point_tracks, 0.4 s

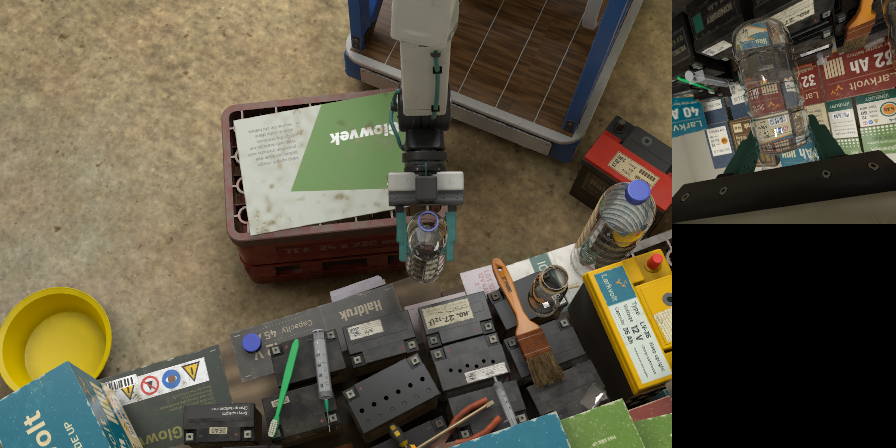R 136 44 1401, 1 100 -4, 100 -1 -6, 59. Camera 1577, -6 -35 -93
0: (424.2, 173.0, 1.406)
1: (399.1, 252.9, 1.403)
2: (451.8, 252.3, 1.398)

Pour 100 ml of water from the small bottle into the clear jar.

0: (425.6, 174.2, 1.405)
1: (403.1, 254.0, 1.400)
2: (449.3, 253.9, 1.398)
